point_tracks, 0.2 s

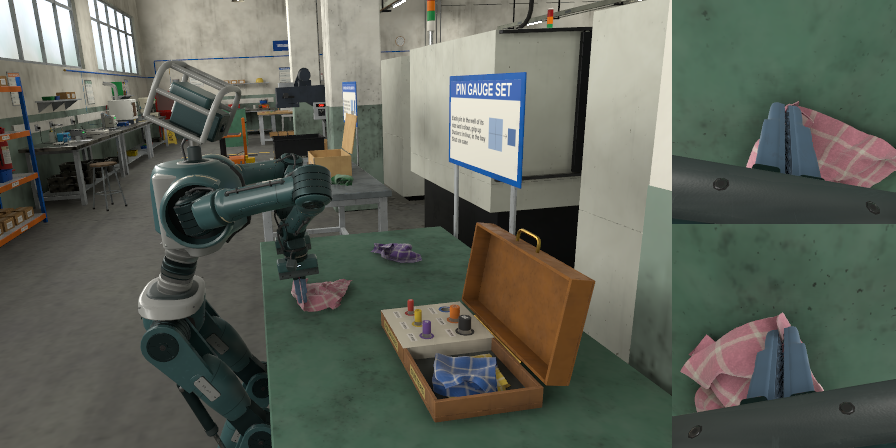R -97 212 1503, 11 96 27, -98 15 -13, 3. L -127 153 1720, 12 95 28, 98 -15 11, 2. Base. Camera 634, -5 -96 -26
0: (295.5, 257.7, 1.471)
1: (305.1, 296.4, 1.505)
2: (297.2, 297.8, 1.502)
10: (290.9, 235.2, 1.686)
11: (299.3, 269.4, 1.721)
12: (292.7, 270.5, 1.719)
base: (0.000, 0.000, 0.000)

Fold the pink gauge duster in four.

0: (289.9, 262.7, 1.471)
1: (299.3, 301.4, 1.505)
2: (292.2, 302.7, 1.502)
10: (285.9, 239.3, 1.687)
11: (294.3, 273.4, 1.722)
12: (288.3, 274.4, 1.720)
